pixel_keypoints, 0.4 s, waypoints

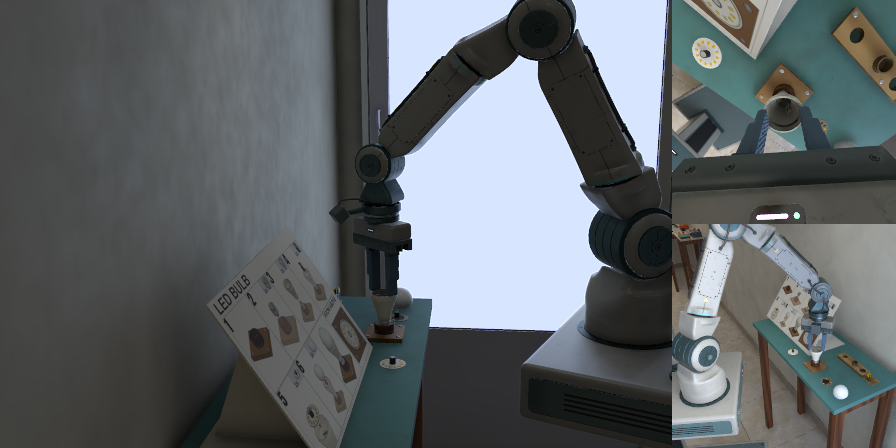R 84 111 1404, 4 98 21, -58 -15 80, 37. Camera 1276, -3 -97 -22

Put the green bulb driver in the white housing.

R532471525543569530526563519
